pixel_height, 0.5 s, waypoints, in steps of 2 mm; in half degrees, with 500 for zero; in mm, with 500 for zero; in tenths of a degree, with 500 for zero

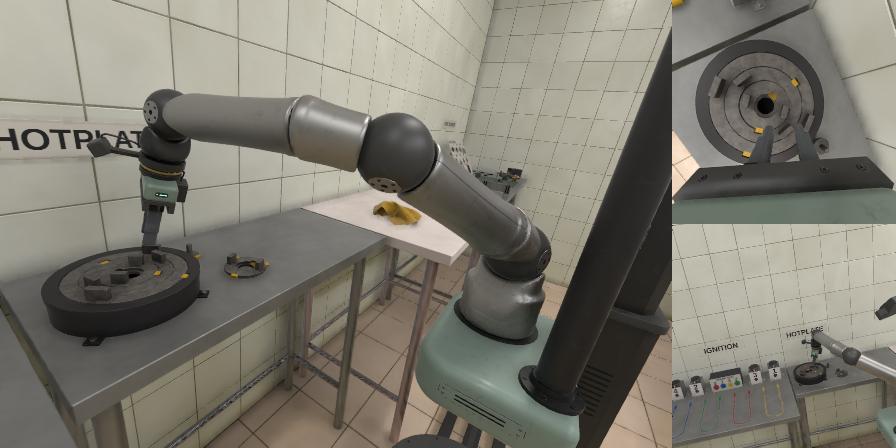R -327 237 536, -29 96 5, -51 -20 84, 30. Base. Camera 1213, 3 33 94, 100 -10 0

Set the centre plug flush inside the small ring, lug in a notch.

R176222481535437455500
